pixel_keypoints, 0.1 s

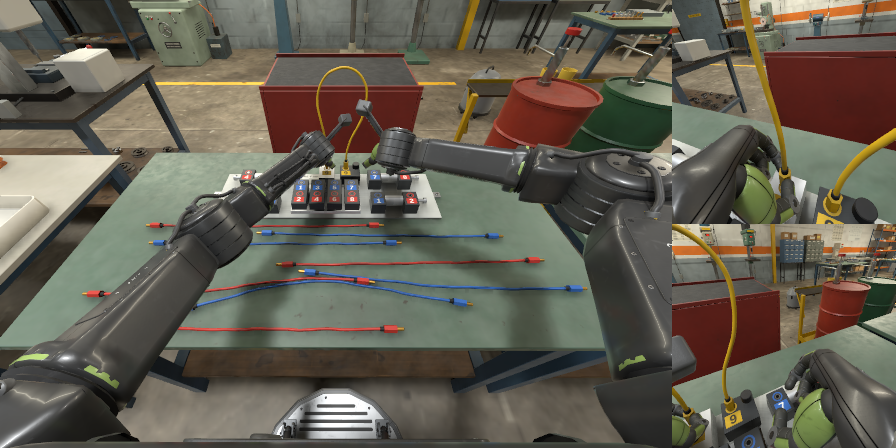R 101 -175 674, -38 17 91, 71 -58 41, 13, tips 17 27 106, 17 67 107, 6 43 74, -10 40 66, -22 39 59. L -29 -192 784, 36 27 89, 64 62 -45, 4, tips 19 -32 108, 19 -56 109, 6 -45 63, -10 -43 55, -22 -42 50. Base. Head 0 49. Camera 528, 0 -66 -75

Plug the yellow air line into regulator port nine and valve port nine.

R563370500533406503539399498t500500500i500500500m500500500r500500500l500500500 L471381512490414513488411508t499479485i506525480m500500500r500500500l501500500 B500500500
